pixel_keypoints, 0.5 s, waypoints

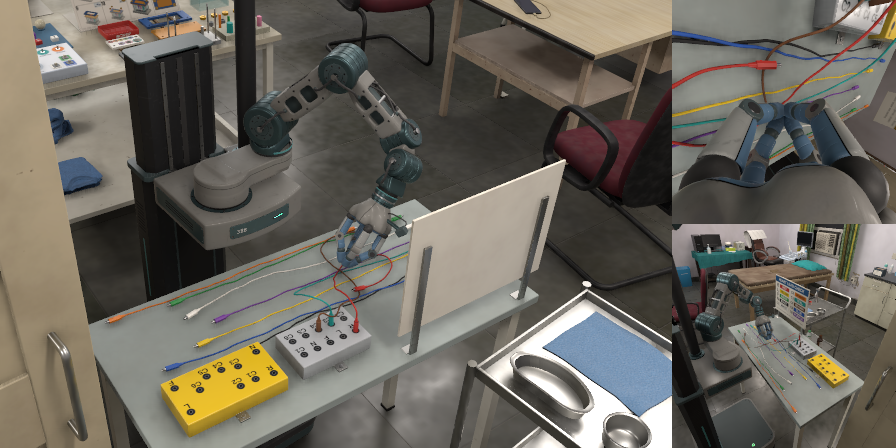R 28 84 1948, -50 84 18, -86 -49 -10, 3, tips 0 -11 158, 11 0 158, 0 11 159, -11 0 159. Base. Camera 1289, 5 -80 -60

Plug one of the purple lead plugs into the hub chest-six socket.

R536505514514569514509564514t500505497i494500496m500493496r508500496 B500500500
